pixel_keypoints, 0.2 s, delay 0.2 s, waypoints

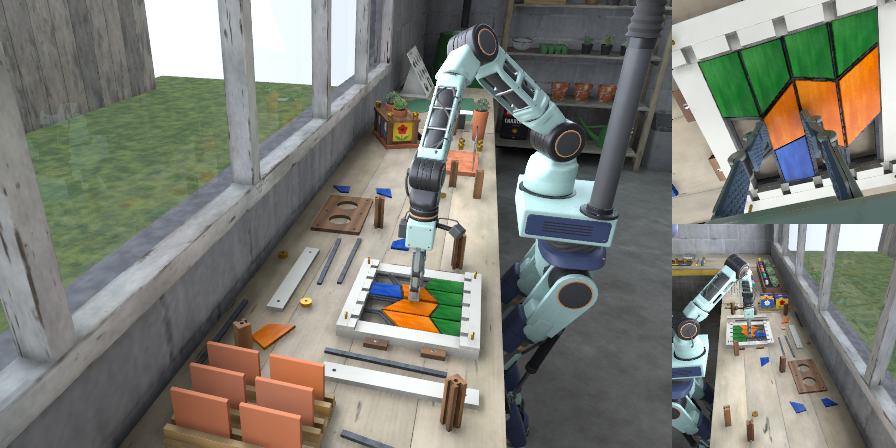R 190 146 1231, -2 90 44, -26 42 -87, 51. Base. Camera 708, 1 -90 -43

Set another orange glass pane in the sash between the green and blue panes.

R583524500581577505576606495 B500500500
